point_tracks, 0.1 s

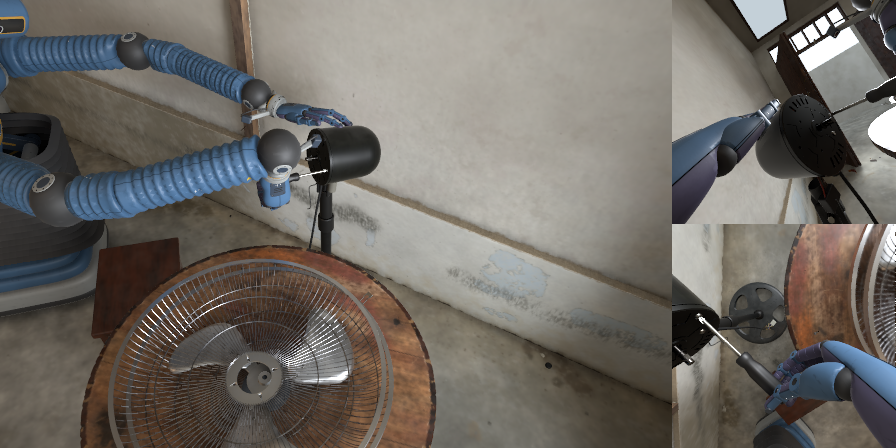R -163 -106 1139, -38 -26 89, 14 93 33, 20, tips 13 28 144, 24 63 144, 6 63 144, -10 46 135. L -58 -210 1306, 48 86 16, -75 31 59, 20, tips 62 -120 84, 29 -154 118, -17 -156 126, -24 -145 124. Camera 1616, 5 -68 -73
0: (281.4, 188.6, 1.032)
1: (266.2, 171.1, 1.133)
2: (269.3, 187.1, 1.146)
3: (0.013, 0.028, 0.144)
4: (0.024, 0.063, 0.144)
5: (0.006, 0.063, 0.144)
6: (-0.010, 0.046, 0.135)
10: (292.6, 108.3, 1.286)
11: (308.8, 150.1, 1.317)
12: (319.2, 144.3, 1.294)
13: (0.062, -0.120, 0.084)
14: (0.029, -0.154, 0.118)
15: (-0.017, -0.156, 0.126)
16: (-0.024, -0.145, 0.124)

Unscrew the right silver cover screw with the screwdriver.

0: (283.7, 184.7, 1.032)
1: (268.7, 174.6, 1.137)
2: (270.8, 184.5, 1.144)
3: (0.017, 0.054, 0.141)
4: (0.021, 0.042, 0.135)
5: (0.005, 0.051, 0.138)
6: (-0.010, 0.041, 0.133)
10: (292.9, 114.8, 1.291)
11: (306.6, 156.9, 1.318)
12: (313.7, 154.1, 1.306)
13: (0.062, -0.121, 0.084)
14: (0.030, -0.129, 0.135)
15: (-0.020, -0.139, 0.136)
16: (-0.016, -0.131, 0.133)
